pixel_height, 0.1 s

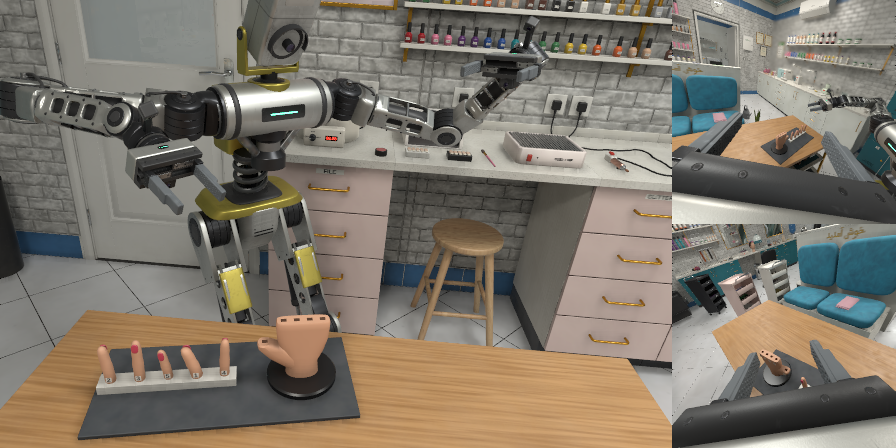R -202 325 719, 70 38 -60, -65 -1 -76, 70. L 329 153 1034, -64 7 -76, -76 7 65, 110. Base. Camera 651, 3 45 89, 100 -6 0

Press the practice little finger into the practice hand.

R204229275508514505500 L491072498 B500500500
